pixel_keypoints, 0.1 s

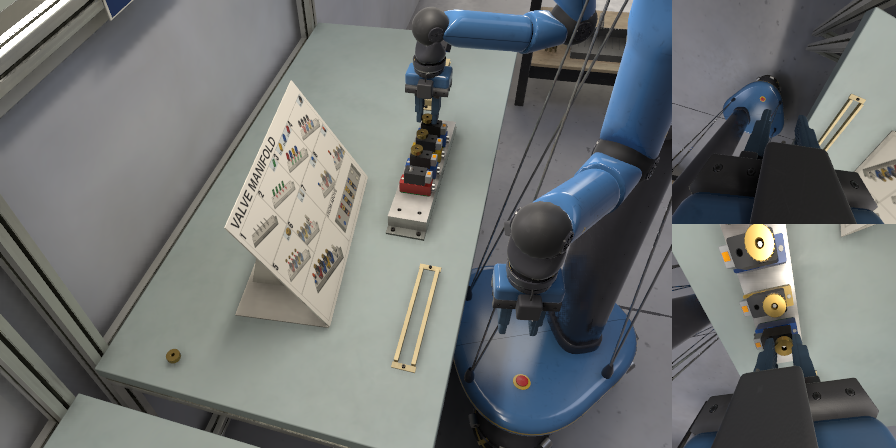R 212 -250 1351, 9 68 73, -94 -18 28, 24. L 288 158 929, 9 67 73, -99 -4 15, 36. Base. Camera 953, -9 -68 -73

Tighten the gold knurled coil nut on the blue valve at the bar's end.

R591270500593340500587336499 L691579500 B500500500
